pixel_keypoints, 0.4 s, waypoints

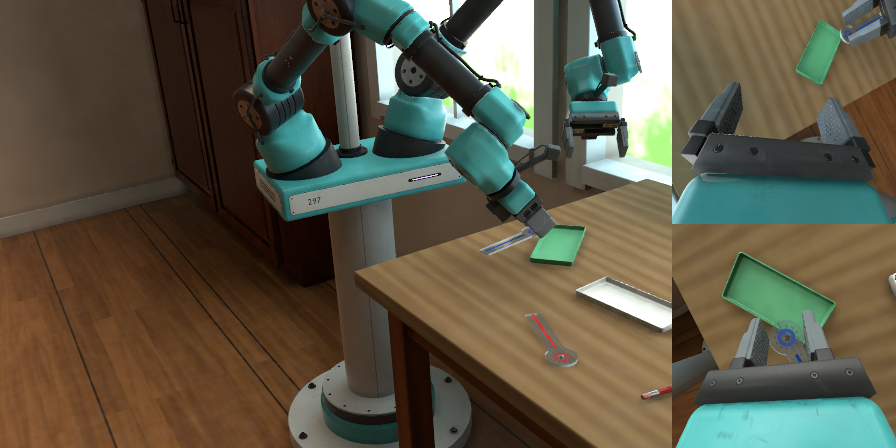R 369 -5 1376, 69 62 39, 20 35 -91, 44. L 528 -154 1525, -6 85 -52, -99 0 12, 94. Camera 610, -10 -92 -37

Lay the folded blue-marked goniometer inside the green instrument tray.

R688428513706478523727489536 L750318500
